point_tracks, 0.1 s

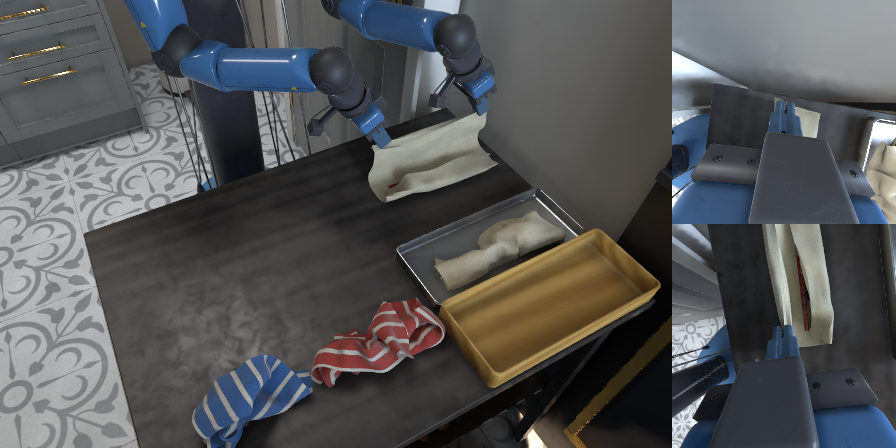R 93 -172 1048, 45 38 81, 46 68 -57, 2. L 313 -254 1120, 43 39 81, 46 68 -57, 2. Base. Camera 790, -1 -65 -76
0: (356.1, 104.5, 0.951)
1: (378.1, 134.8, 1.054)
2: (383.6, 141.1, 1.041)
10: (467.0, 70.8, 1.022)
11: (482.8, 108.5, 1.113)
12: (476.5, 103.0, 1.126)
base: (0.000, 0.000, 0.000)

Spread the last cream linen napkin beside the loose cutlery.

0: (363.2, 111.4, 0.932)
1: (383.8, 141.0, 1.037)
2: (389.9, 147.8, 1.024)
10: (475.9, 76.3, 1.005)
11: (491.3, 113.7, 1.097)
12: (484.1, 107.3, 1.111)
